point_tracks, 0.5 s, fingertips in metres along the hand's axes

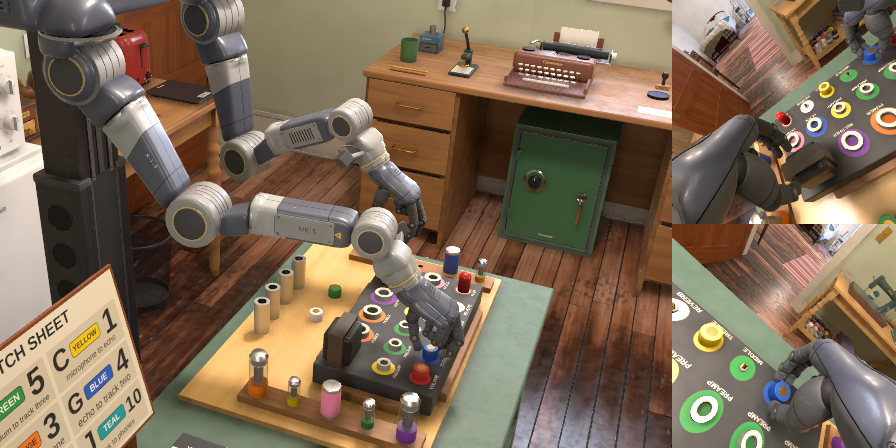R 163 210 1425, -6 88 46, 97 17 -19, 25, tips 15 25 124, 23 65 126, 6 67 125, -10 42 56, -22 42 51. L 115 15 1636, -6 89 46, -93 -22 30, 39, tips 14 -20 125, 24 -74 126, 6 -73 125, -10 -40 66, -22 -39 59. Base. Camera 1754, 6 -89 -46
0: (438.4, 285.9, 1.369)
1: (417.1, 342.8, 1.429)
2: (443.2, 347.9, 1.421)
3 thumb: (0.015, 0.025, 0.124)
4 index: (0.023, 0.065, 0.126)
5 middle: (0.006, 0.067, 0.125)
6 ring: (-0.010, 0.042, 0.056)
7 little: (-0.022, 0.042, 0.051)
10: (399.4, 174.9, 1.581)
11: (379.5, 227.3, 1.645)
12: (408.0, 233.9, 1.627)
13 thumb: (0.014, -0.020, 0.125)
14 index: (0.024, -0.074, 0.126)
15 middle: (0.006, -0.073, 0.125)
16 ring: (-0.010, -0.040, 0.066)
17 little: (-0.022, -0.039, 0.059)
base: (0.000, 0.000, 0.000)

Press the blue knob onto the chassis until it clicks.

0: (440.3, 277.7, 1.362)
1: (422.7, 336.1, 1.420)
2: (439.4, 339.4, 1.415)
3 thumb: (0.015, 0.035, 0.124)
4 index: (0.024, 0.059, 0.125)
5 middle: (0.006, 0.060, 0.125)
6 ring: (-0.010, 0.040, 0.066)
7 little: (-0.021, 0.039, 0.060)
10: (399.3, 174.9, 1.581)
11: (379.4, 227.2, 1.645)
12: (408.0, 233.9, 1.627)
13 thumb: (0.014, -0.019, 0.125)
15 middle: (0.006, -0.074, 0.125)
16 ring: (-0.010, -0.041, 0.065)
17 little: (-0.021, -0.039, 0.059)
